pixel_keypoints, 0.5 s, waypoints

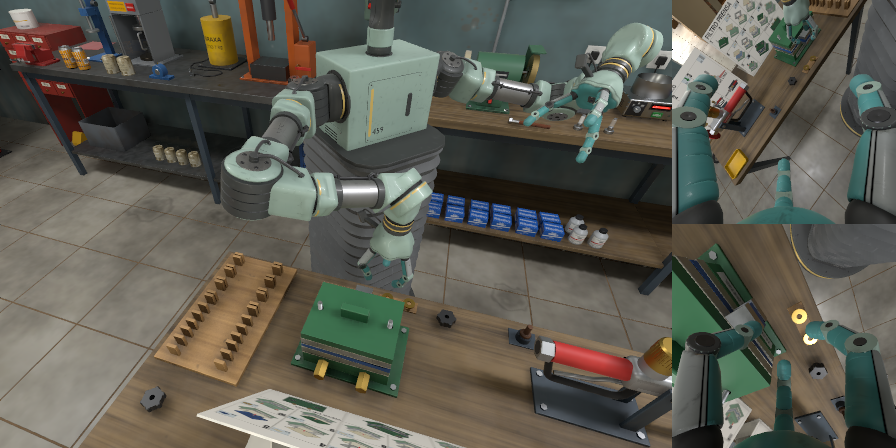R 112 113 803, -8 73 68, 97 -10 22, 54, tips 0 -36 147, 30 18 147, -30 18 147. L 501 -197 752, -61 79 2, -64 -51 58, 142, tips 0 82 147, 71 -41 147, -71 -41 147. Base. Camera 747, 0 -75 -66

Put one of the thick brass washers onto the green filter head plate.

R558540584537588586567593557t500500500i500500500m500500500 L761298500 B500500500
